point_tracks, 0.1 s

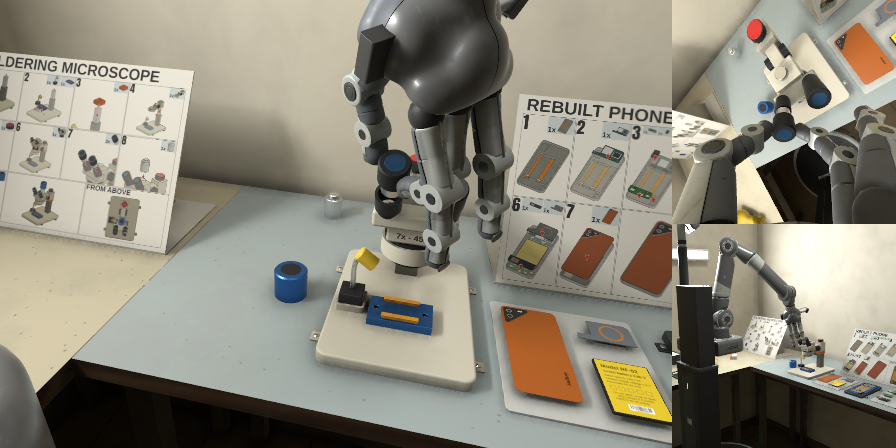R 55 -57 427, -10 57 82, 59 70 -41, 26, tips 0 -26 175, 30 100 175, 0 23 178, -30 95 176. Base. Camera 407, 5 -88 -47
0: (427.7, 51.2, 0.329)
1: (378.3, 147.6, 0.436)
2: (409.2, 178.6, 0.418)
3: (0.000, -0.026, 0.175)
4: (0.030, 0.100, 0.175)
5: (0.000, 0.023, 0.178)
6: (-0.030, 0.095, 0.176)
base: (0.000, 0.000, 0.000)

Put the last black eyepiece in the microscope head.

0: (424.2, 51.9, 0.330)
1: (381.6, 153.4, 0.434)
2: (402.5, 174.3, 0.421)
3: (0.000, -0.013, 0.171)
4: (0.030, 0.099, 0.175)
5: (0.000, 0.003, 0.170)
